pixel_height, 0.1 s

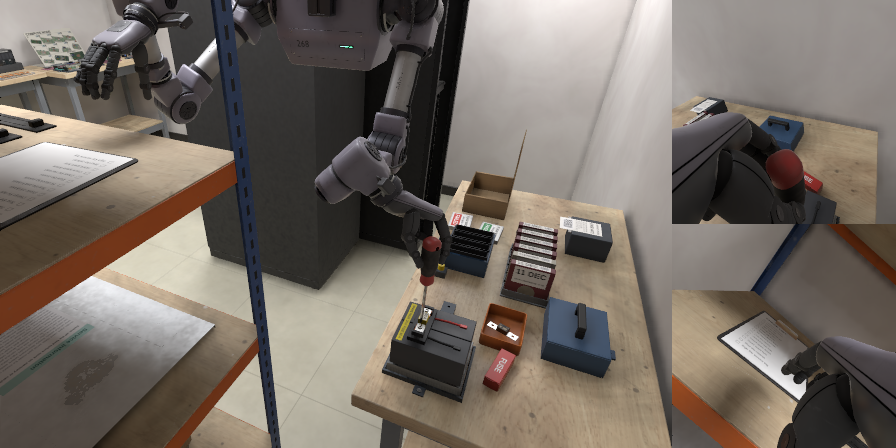R -408 212 833, -11 97 -23, -33 -26 -91, 96, tips 15 -12 123, 26 105 124, 5 106 125, -16 106 122, -40 102 103. L 176 467 642, 15 89 -44, -95 0 -32, 25, tips 16 -26 124, 22 -67 125, 5 -65 125, -12 -43 56, -28 -41 51. Base. Camera 755, 0 52 85, 100 0 0

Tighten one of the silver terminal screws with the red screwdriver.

R124092543 L428260283501500500485t505464485i498521493m500516493r500500500l500500500 B500500500
